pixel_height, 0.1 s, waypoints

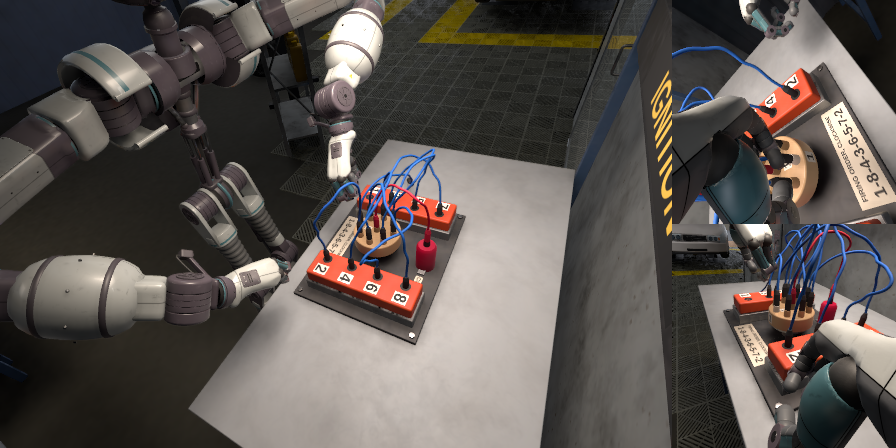R -264 684 506, -8 88 46, 94 -8 32, 7, tips 25 39 133, 26 77 135, 8 55 93. L -28 623 751, 36 93 6, 27 -17 95, 6, tips 24 -39 133, 26 -77 135, 9 -54 92. Base. Camera 807, -10 70 70, 99 14 0

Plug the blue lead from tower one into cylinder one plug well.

R269279124500500500501t500500500i500501500m501500501 L356187188506498509499t500500500i500500500m500500500
